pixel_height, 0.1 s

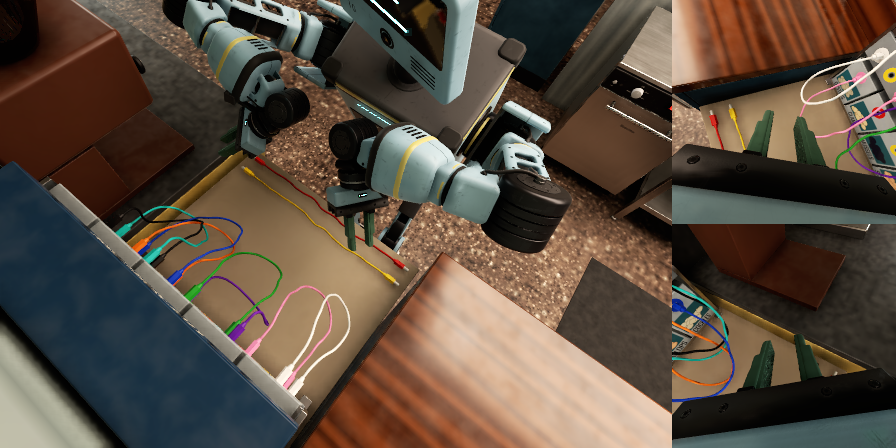R -211 705 548, -73 68 5, -1 -8 100, 28. L 96 683 302, 13 74 -66, -94 -12 -33, 28. Base. Camera 899, 6 89 45, 100 -7 0

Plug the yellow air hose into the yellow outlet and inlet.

R232148163498519499500 L370248180500484496500 B500500500
